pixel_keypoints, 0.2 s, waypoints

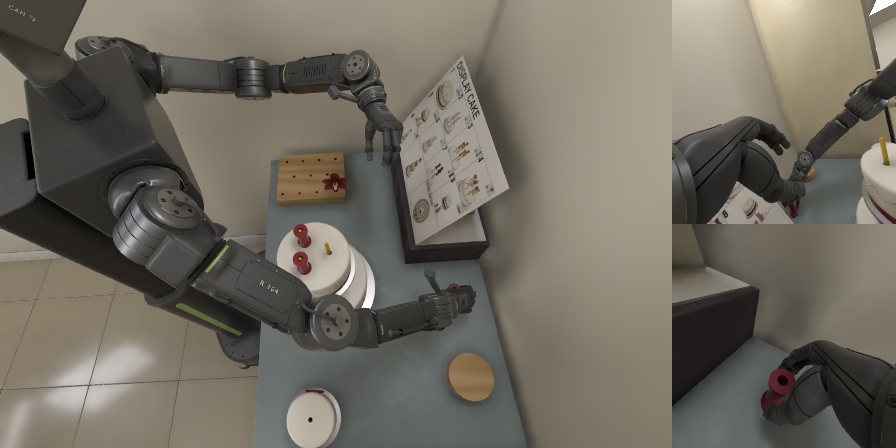R 326 187 905, 4 8 100, 100 -9 -3, 40, tips 13 13 105, 20 65 106, 5 65 105, -8 34 55, -18 33 50. L 93 -143 712, -4 92 38, -54 -34 77, 44, tips 13 -11 105, 20 -68 106, 5 -67 105, -8 -34 55, -18 -33 50. Base. Camera 953, -7 -46 -89

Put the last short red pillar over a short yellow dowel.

R631608500607600500624597500t500505500i500495500m500495500r500500499l500500500 L546314500531397503552406496t500500500i500500500m500500500r500500500l500500500 B500500500
